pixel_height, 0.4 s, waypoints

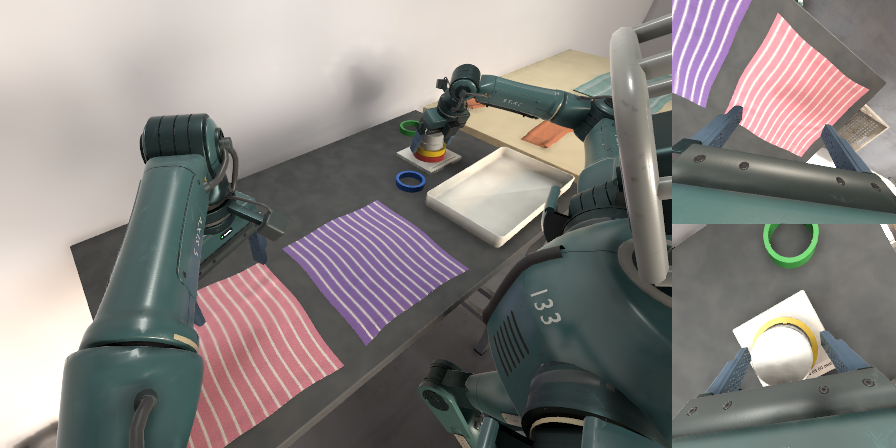R 262 495 870, -13 93 34, 93 0 37, 97. L -145 383 299, 0 100 0, -53 0 -85, 110. Base. Camera 540, 0 68 74, 100 0 0

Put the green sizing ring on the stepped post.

R431137061 L229282158 B500500500
